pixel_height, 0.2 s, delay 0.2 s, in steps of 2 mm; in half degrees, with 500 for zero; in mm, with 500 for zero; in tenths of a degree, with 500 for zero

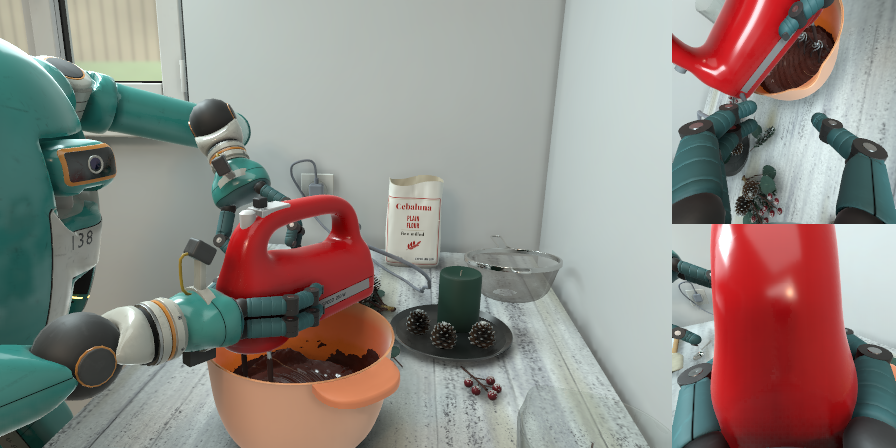R -59 240 575, 67 6 74, 74 -1 -67, 70, tips 0 -43 146, 12 43 147, -12 45 147. L -97 239 722, 41 73 -55, -88 46 -4, 60, tips 0 40 146, 12 -38 146, -12 -38 147. Base. Camera 1195, 0 27 96, 100 0 0

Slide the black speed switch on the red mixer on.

R296294479501500499485t500543486i500466492m500465493 L266250478500500500501t500500500i500500500m500500500 B500500500
